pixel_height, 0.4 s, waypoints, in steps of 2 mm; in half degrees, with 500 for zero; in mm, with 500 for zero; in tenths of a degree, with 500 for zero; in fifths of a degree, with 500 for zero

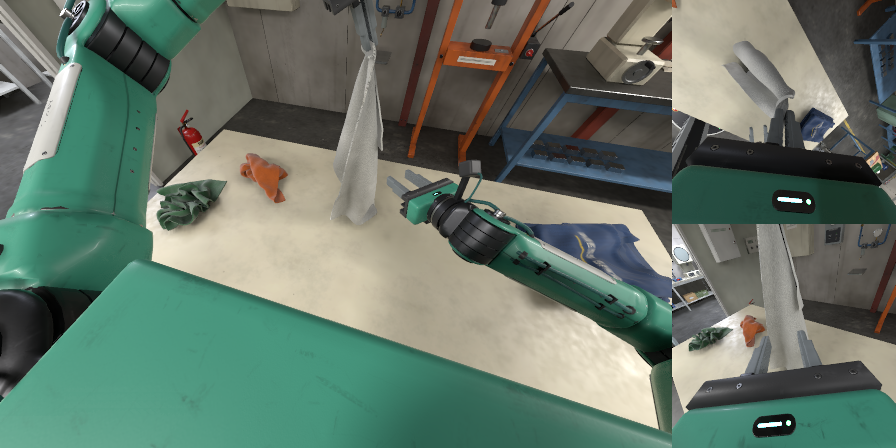R 147 357 379, -42 22 88, 90 0 43, 40. L 64 149 541, 37 92 14, 86 -39 32, 4. Base. Head 17 54. Camera 1491, 0 82 58, 100 0 0

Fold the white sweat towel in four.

L368039671500500500501 B500500500
